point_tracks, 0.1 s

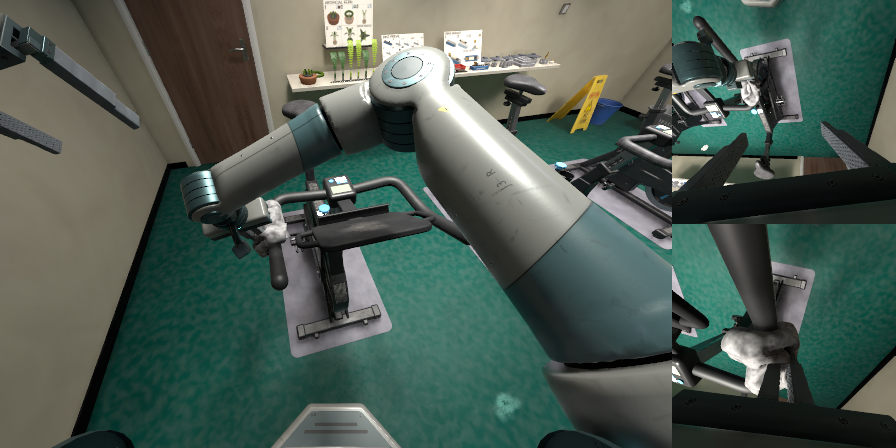R -206 30 646, 1 28 96, -95 31 -8, 10. L -394 -148 388, 12 27 96, -96 28 4, 128. Base. Head 0 47. Camera 1510, 0 -68 -73
0: (240.4, 221.2, 0.531)
1: (263.3, 232.4, 0.647)
2: (252.2, 236.0, 0.645)
10: (-26.9, 62.6, 0.273)
11: (46.7, 143.9, 0.391)
12: (131.7, 116.6, 0.385)
base: (0.000, 0.000, 0.000)
head: (0.000, 0.820)

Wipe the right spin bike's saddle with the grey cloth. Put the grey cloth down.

0: (237.8, 234.5, 0.489)
1: (264.0, 247.2, 0.602)
2: (254.0, 250.5, 0.601)
10: (-27.3, 62.5, 0.273)
11: (46.4, 143.9, 0.390)
12: (131.7, 116.6, 0.384)
